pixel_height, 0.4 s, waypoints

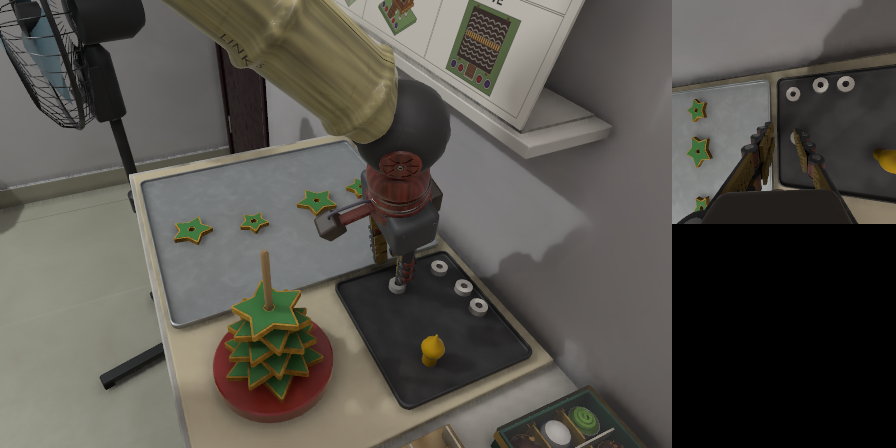R 101 446 437, 14 93 34, 41 26 -87, 32. Camera 497, 3 65 76, 100 -4 0

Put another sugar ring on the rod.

R397258064489502503501
